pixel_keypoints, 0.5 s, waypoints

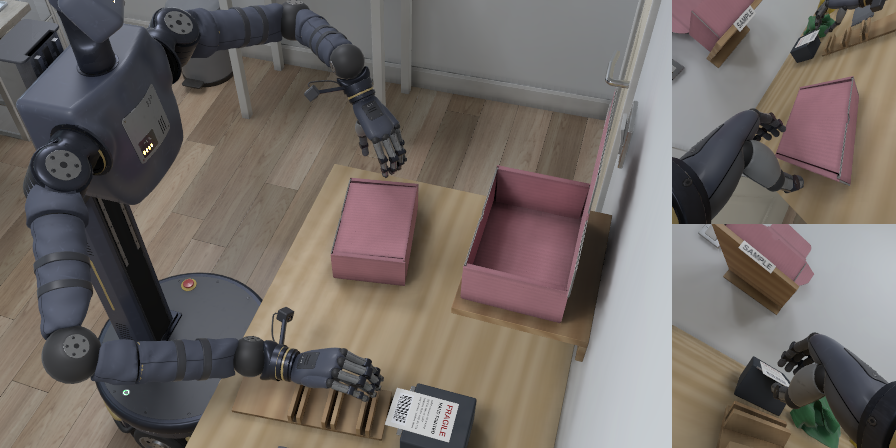R 60 284 1375, 83 51 23, 48 -43 -77, 26, tips 15 26 124, 21 68 125, 4 67 125, -12 68 121, -28 70 109. L 88 -138 1677, 13 73 67, -50 -54 68, 75, tips 15 -2 125, 21 -92 125, 4 -92 125, -13 -93 122, -27 -93 108. Base. Camera 1313, -6 -67 -74

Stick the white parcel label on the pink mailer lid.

R482706505531761502545749499t500499500l500499501 L546334501545380503553418505t500500500i500500501m500500500r500500500l500500499 B500500500
